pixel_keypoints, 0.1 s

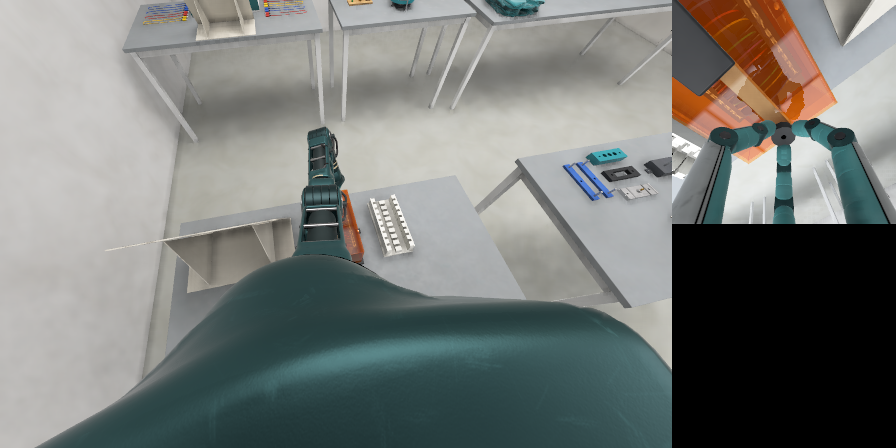R -29 -120 872, -9 32 94, -55 -81 22, 23, tips 0 -20 153, 17 10 153, -18 10 152. Base. Camera 1674, 0 -45 -89

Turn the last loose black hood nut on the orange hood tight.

R492430498492458501492447500t500512495i486491493m513492493 B500500500
